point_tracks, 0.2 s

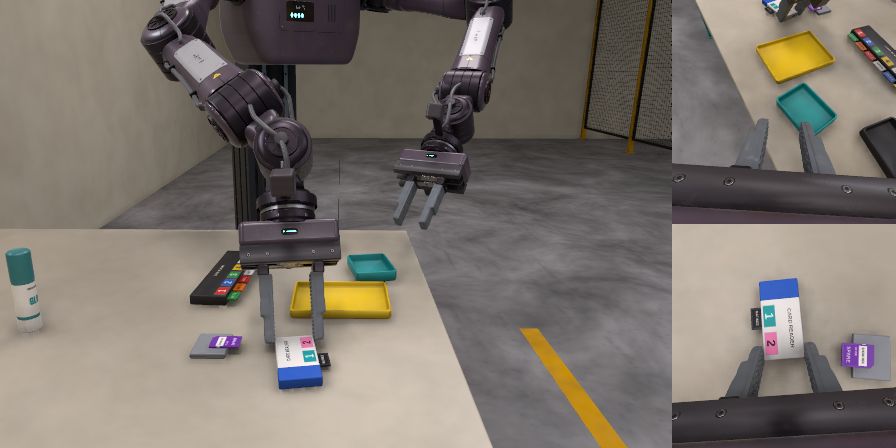R -46 117 591, 7 97 -23, -99 4 -14, 42. L 117 -9 826, -40 80 -45, -85 -15 51, 32. Camera 294, 0 -96 -28
0: (287.2, 223.7, 0.619)
1: (320.7, 327.7, 0.595)
2: (264.6, 331.5, 0.586)
10: (436.1, 158.9, 0.880)
11: (395.9, 214.6, 0.839)
12: (427.0, 219.3, 0.813)

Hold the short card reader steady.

0: (287.0, 223.6, 0.619)
1: (315.8, 327.9, 0.594)
2: (269.3, 331.1, 0.587)
